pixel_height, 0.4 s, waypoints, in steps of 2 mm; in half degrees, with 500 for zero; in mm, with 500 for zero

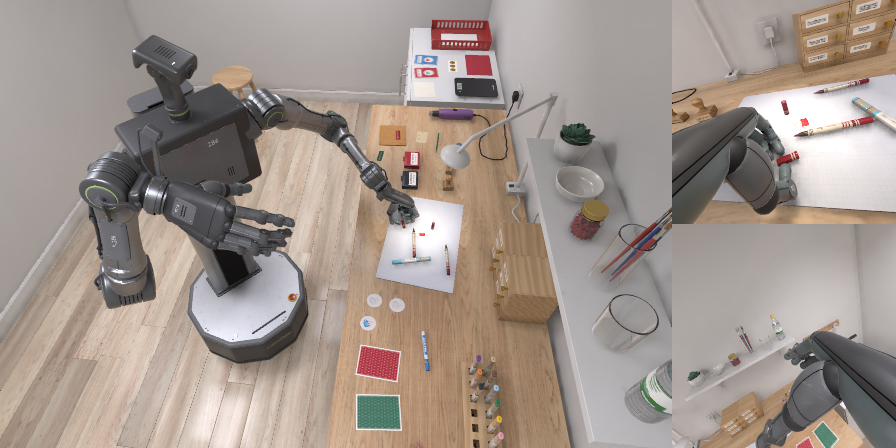R -154 565 513, 67 56 49, 63 -9 -77, 114, tips 18 -13 147, 25 124 148, 5 125 149, -15 125 145, -33 123 122. L 209 1350 1105, 4 94 -34, -99 0 -10, 7, tips 21 -38 128, 21 -74 129, 7 -52 88, -12 -48 79, -26 -47 71. Camera 2102, -4 77 64, 100 5 0

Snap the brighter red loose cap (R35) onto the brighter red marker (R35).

R263205769500500500500 L402224376500500500494t500498500i500508500m500499501r500500500l500500500
